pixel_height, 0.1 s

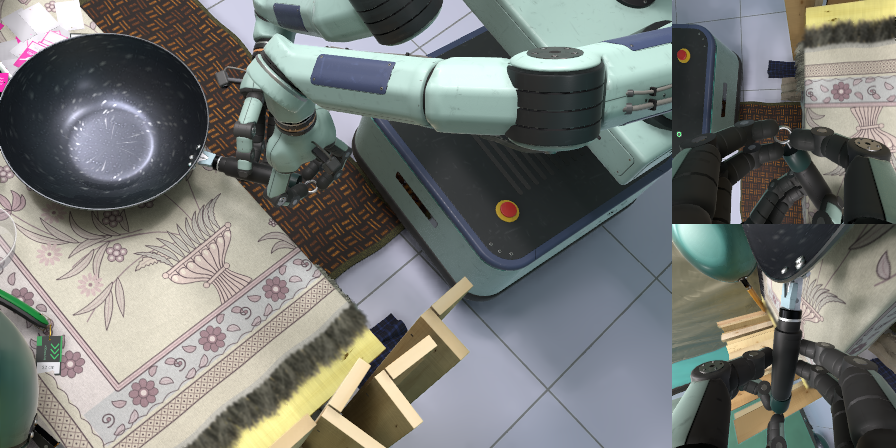R 37 1156 624, -12 33 -94, 33 90 28, 24, tips 0 -22 176, 15 25 177, -15 23 178. L 133 1130 583, 23 97 -9, -71 11 -70, 9, tips 0 18 159, 15 -15 159, -15 -11 160. Camera 1263, 14 90 41, 99 -15 0

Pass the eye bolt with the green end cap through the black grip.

R249166108500499500485t500523491i500478492m500472486 L310186133500500500491t500499500i500504498m500502499
